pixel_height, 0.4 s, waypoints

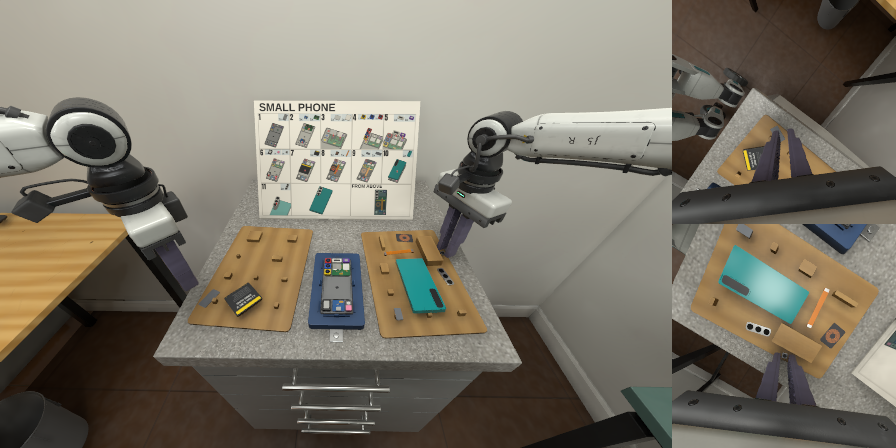R 253 396 385, 0 100 0, -41 0 91, 14. L -268 352 267, 0 100 0, -70 -1 71, 14. Base. Head 0 40. Camera 418, 0 64 76, 100 0 0

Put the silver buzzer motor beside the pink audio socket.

R445248018500500500494 L185277067 B500500500 E501500
